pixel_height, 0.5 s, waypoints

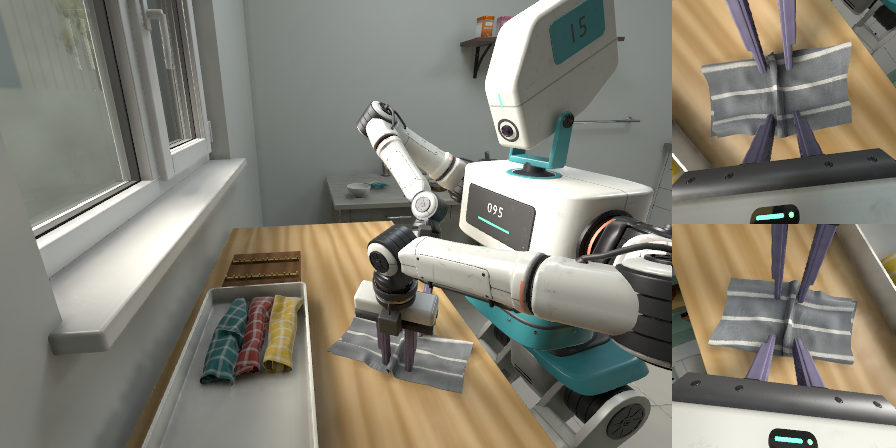R 148 464 629, -20 88 -43, -91 0 42, 32. L 108 467 539, 10 97 24, 91 0 -41, 32. Base. Camera 485, -1 34 94, 100 1 0

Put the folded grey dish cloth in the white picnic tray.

R409329016500500500496 L397360013500500500495 B500500500
